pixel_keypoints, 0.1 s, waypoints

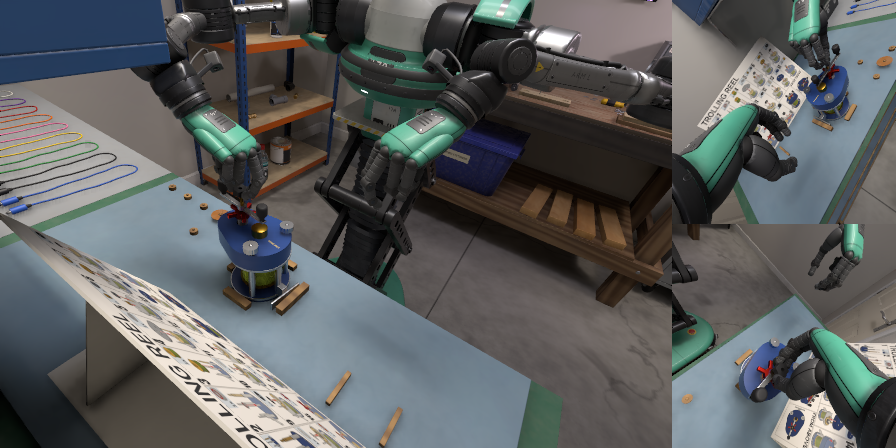R -164 -62 577, -10 78 62, 94 28 -20, 15, tips 16 33 124, 23 62 125, 7 63 125, -10 43 56, -22 42 51. L 79 -43 508, -15 79 59, 89 -15 42, 33, tips 15 -23 124, 23 -71 126, 6 -71 125, -10 -40 66, -21 -39 60. Base. Camera 525, 12 -79 -60

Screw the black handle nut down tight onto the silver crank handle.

R397347505398446502408451507t500507498i499496498m500496498r501499500l501499500 L573339499567453501534459498t500500500i500499500m500500500r500500500l501500500 B500500500
